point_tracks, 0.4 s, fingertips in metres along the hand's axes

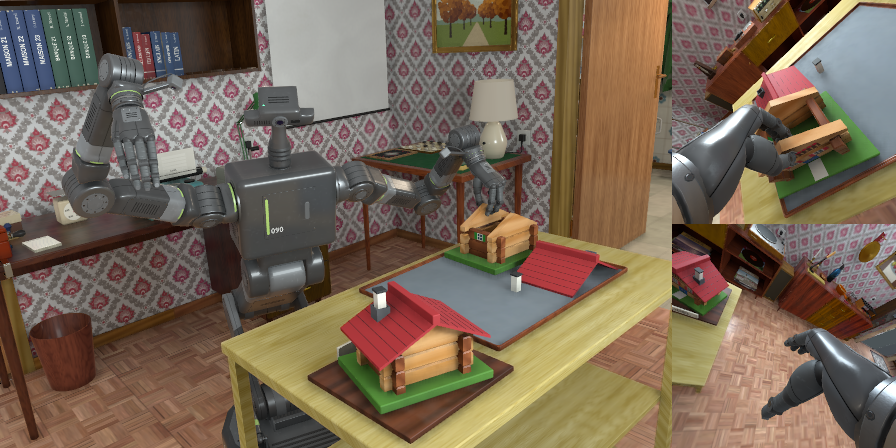R -367 -94 1146, 7 95 31, 38 26 -89, 96, tips 15 -12 123, 21 106 124, 4 106 125, -13 107 122, -28 104 102. L 436 -42 1684, 5 95 32, -59 -23 77, 13, tips 15 -30 125, 24 -58 126, 6 -58 126, -11 -43 56, -22 -41 51. Base. Camera 1445, -7 -95 -31
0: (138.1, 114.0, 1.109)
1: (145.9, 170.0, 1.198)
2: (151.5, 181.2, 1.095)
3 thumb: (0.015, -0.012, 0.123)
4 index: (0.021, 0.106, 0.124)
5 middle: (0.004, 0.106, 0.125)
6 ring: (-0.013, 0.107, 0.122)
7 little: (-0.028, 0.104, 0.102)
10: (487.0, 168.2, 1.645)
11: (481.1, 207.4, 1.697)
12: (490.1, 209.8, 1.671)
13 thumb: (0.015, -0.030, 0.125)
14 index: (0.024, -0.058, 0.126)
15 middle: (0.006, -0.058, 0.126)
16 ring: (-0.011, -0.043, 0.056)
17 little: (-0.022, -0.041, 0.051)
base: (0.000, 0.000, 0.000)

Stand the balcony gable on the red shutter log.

0: (138.1, 114.1, 1.109)
1: (145.9, 170.0, 1.197)
2: (151.5, 181.3, 1.094)
10: (486.9, 171.1, 1.648)
11: (482.8, 210.7, 1.695)
12: (488.3, 212.2, 1.679)
13 thumb: (0.018, -0.048, 0.119)
14 index: (0.022, -0.046, 0.122)
15 middle: (0.006, -0.051, 0.122)
